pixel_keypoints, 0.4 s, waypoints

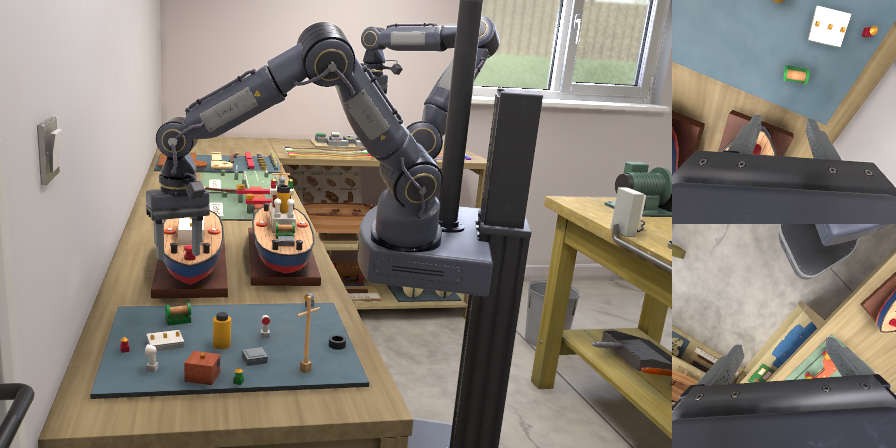R 101 -331 1988, -6 96 28, -57 19 -80, 110. L -308 52 1278, -6 95 30, -87 9 -48, 59. Base. Camera 563, 6 -96 -28

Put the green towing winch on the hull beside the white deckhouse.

R535276500 L342503472321597472363589470 B500500500
